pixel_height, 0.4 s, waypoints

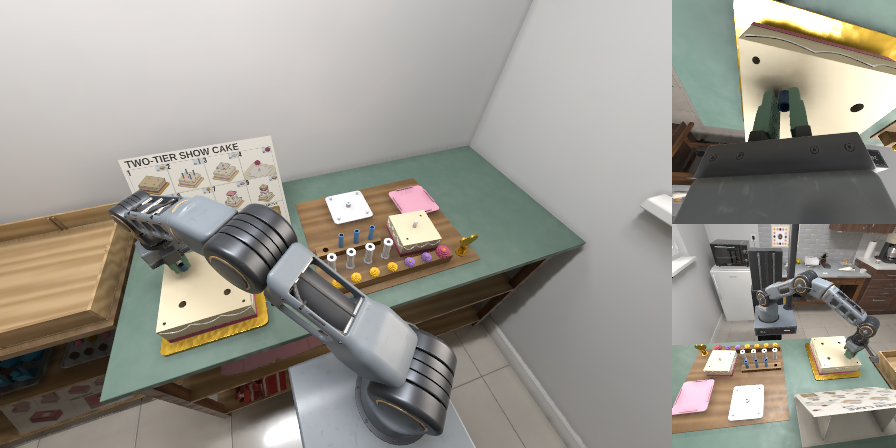R -404 570 367, 0 100 0, 75 0 66, 15. Base. Camera 682, 0 75 66, 100 0 0

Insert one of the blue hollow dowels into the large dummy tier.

R181265100500500500494
